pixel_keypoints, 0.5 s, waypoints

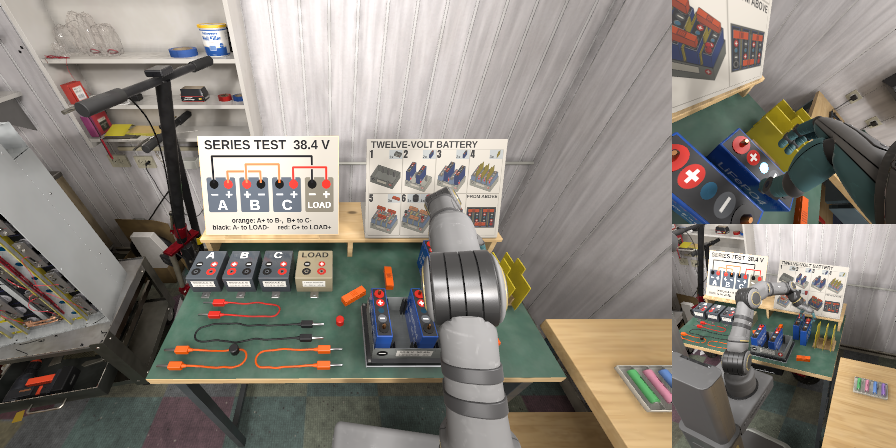R 344 92 743, -1 77 64, 100 0 1, 46, tips 13 10 105, 18 68 106, 4 68 105. Base. Camera 689, 0 -76 -65

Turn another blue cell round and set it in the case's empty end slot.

R635514534607561532633561533t500500500i500500500m500500500 B500500500
